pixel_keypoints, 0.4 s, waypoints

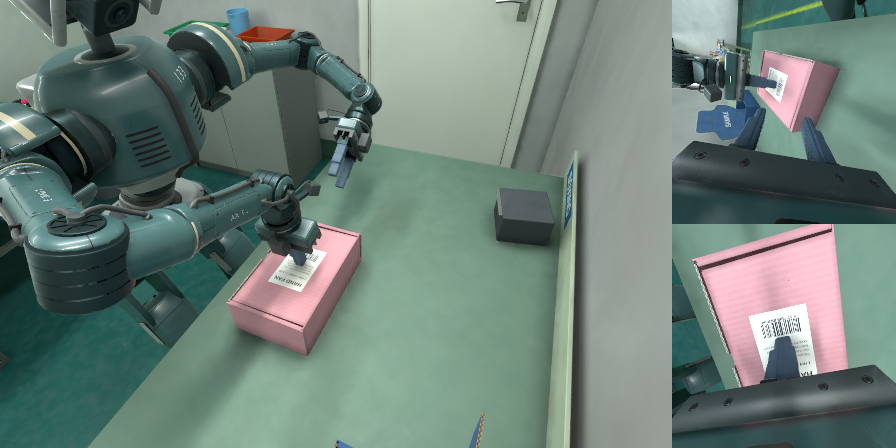R -74 71 799, 16 61 78, 90 23 -36, 0. L 3 -107 881, -33 91 -24, 26 33 91, 50. Base. Camera 676, -6 -75 -66

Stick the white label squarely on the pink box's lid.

R456476522466528520474532520 L517361500 B500500500
